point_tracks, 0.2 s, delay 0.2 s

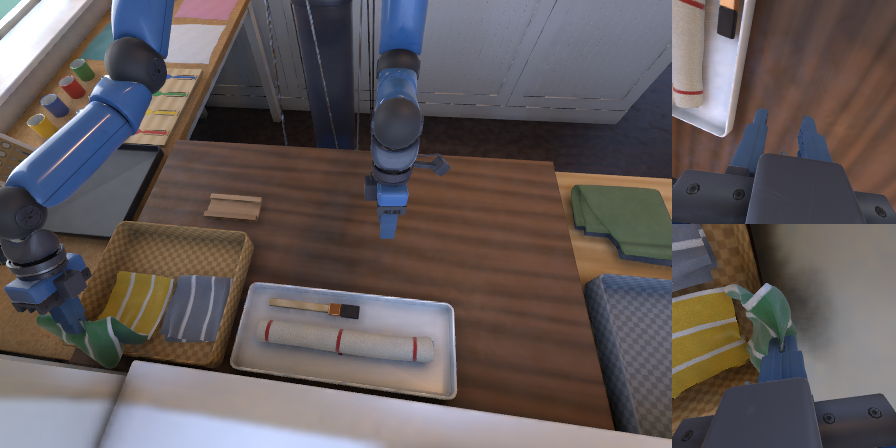R -461 177 581, 0 86 50, -14 50 -86, 3. L 101 1 660, 4 69 72, 3 -72 69, 34. Base. Camera 1540, -6 -49 -87
0: (43.8, 269.4, 0.521)
1: (79.5, 318.3, 0.591)
2: (68.7, 328.3, 0.571)
10: (390.3, 176.4, 0.574)
11: (384.4, 214.3, 0.679)
12: (386.5, 233.8, 0.642)
base: (0.000, 0.000, 0.000)

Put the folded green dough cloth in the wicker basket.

0: (51.8, 263.9, 0.536)
1: (83.9, 313.9, 0.603)
2: (74.5, 322.3, 0.585)
10: (390.4, 176.3, 0.574)
11: (384.4, 214.2, 0.679)
12: (386.5, 233.7, 0.642)
